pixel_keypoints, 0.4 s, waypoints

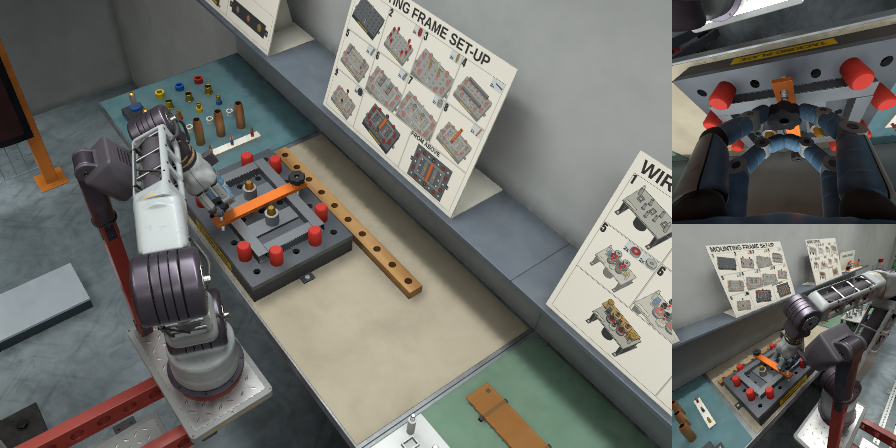R -246 -51 1440, 37 49 79, -43 -66 62, 28, tips 18 -21 146, 18 23 147, -18 5 141, -18 -5 141. Base. Camera 1161, 0 -68 -73

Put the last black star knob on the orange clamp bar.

R356420502389473505384458499t500526488i500463482m500481489r500519489 B500500500
